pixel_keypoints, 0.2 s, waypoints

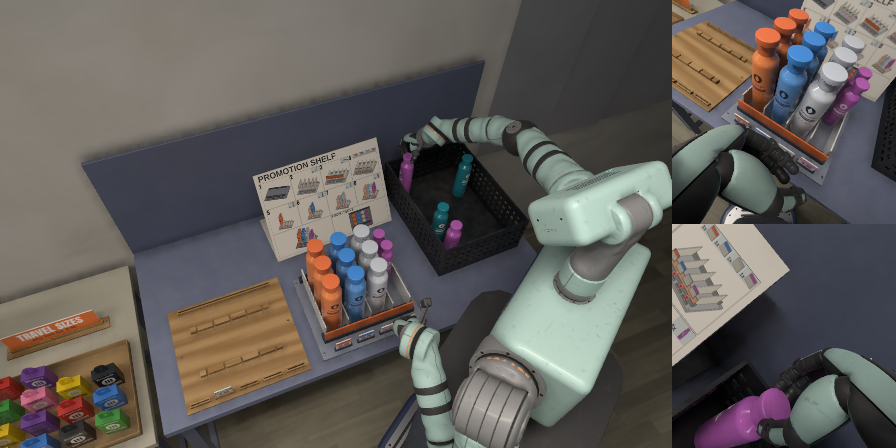R 243 -227 1653, 1 62 79, -52 -67 53, 27, tips 13 19 104, 20 59 105, 5 59 105. L 202 240 1219, 61 -4 79, 78 -12 -61, 13, tips 13 -27 104, 20 -52 106, 6 -52 105. Base. Camera 1348, -1 -62 -79

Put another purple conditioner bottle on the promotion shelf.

R576345485574393487570383484t502523492i498488497m500487495 L555659500584644501576644498t500500500 B500500500
